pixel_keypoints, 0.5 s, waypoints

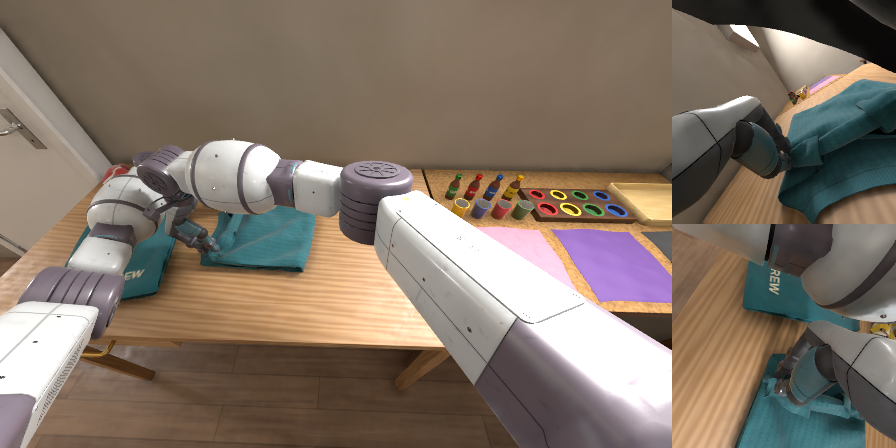R -361 67 699, 46 67 59, -86 16 49, 0, tips 21 40 153, 31 59 154, 5 59 153. L -336 -88 838, 54 50 68, -83 44 33, 1, tips 21 -42 154, 31 -62 155, 4 -65 155. Base. Head 0 49. Camera 1425, 0 -66 -75

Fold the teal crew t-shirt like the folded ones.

R339495510376536506371537512t504531489i497481491m501492495 L370430508399464506401462510t504465486i497521490m502511494 B500500500
